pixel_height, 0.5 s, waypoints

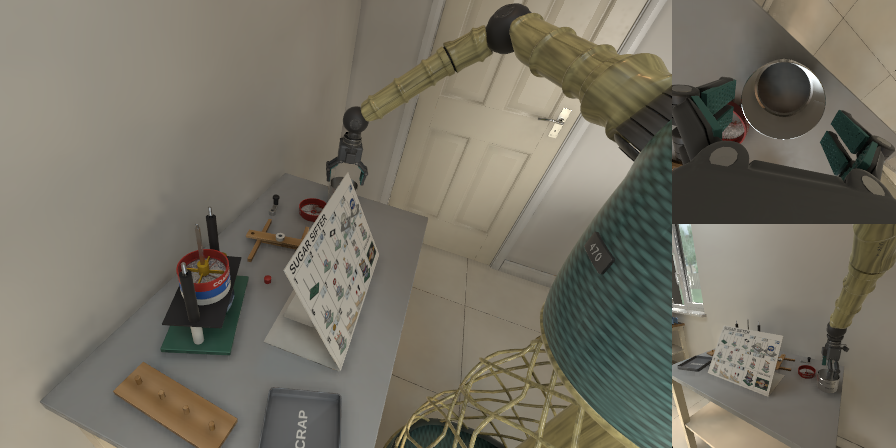R 119 624 1074, -1 100 -1, 100 1 1, 112. Base. Camera 720, 8 61 79, 99 -14 0

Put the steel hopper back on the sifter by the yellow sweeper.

R341188054500500500501 B500500500
